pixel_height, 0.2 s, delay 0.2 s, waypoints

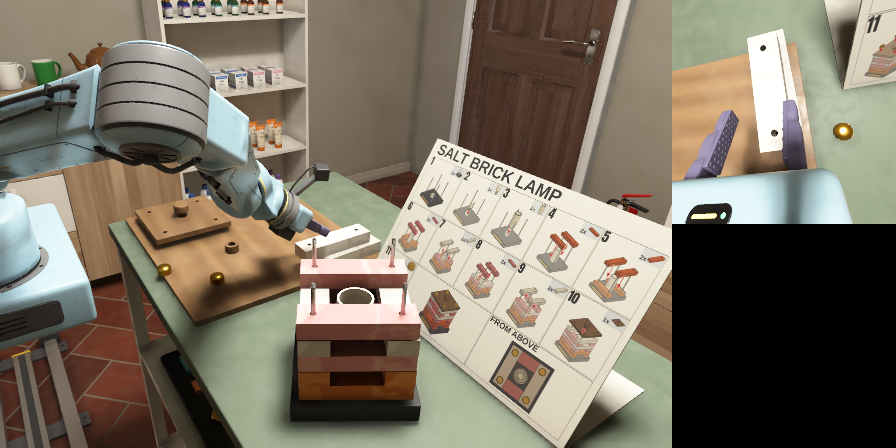R -19 445 838, 66 62 43, 56 -1 -83, 49. Base. Camera 544, 1 46 89, 100 -2 0

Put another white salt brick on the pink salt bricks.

R320230096500500500499 B500500500
